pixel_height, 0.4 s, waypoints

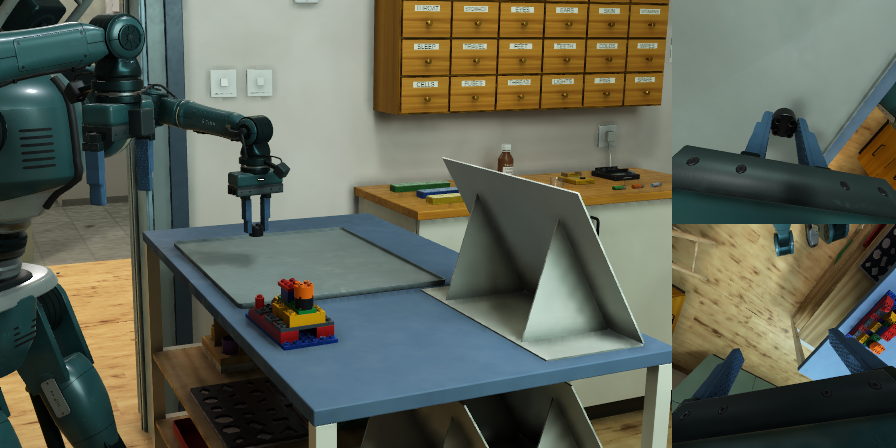R -298 217 1229, 0 100 0, 33 0 95, 110. L -172 414 1888, 0 100 0, -84 0 -55, 30. Base. Camera 503, 0 21 98, 100 0 0

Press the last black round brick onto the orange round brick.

R122188286 L270230110500506500492
